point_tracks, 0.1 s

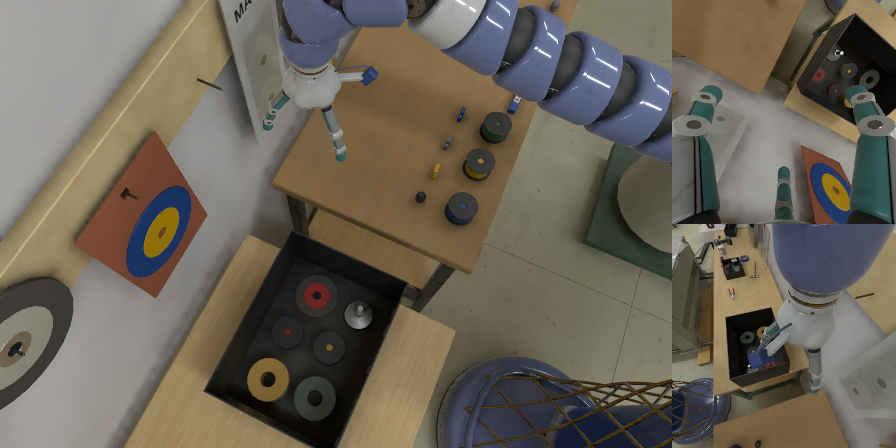R -38 -182 870, 0 37 93, -43 84 -33, 142, tips 0 -82 147, 71 41 147, -71 41 147. Camera 1284, 1 -36 -93
0: (310.5, 76.3, 0.758)
1: (333.2, 85.7, 0.897)
2: (292.3, 156.6, 0.843)
3: (0.000, -0.082, 0.147)
4: (0.071, 0.041, 0.147)
5: (-0.071, 0.041, 0.147)

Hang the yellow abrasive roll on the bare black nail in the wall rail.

0: (307.8, 84.9, 0.763)
1: (329.6, 93.0, 0.902)
2: (288.3, 163.4, 0.848)
3: (0.000, -0.081, 0.147)
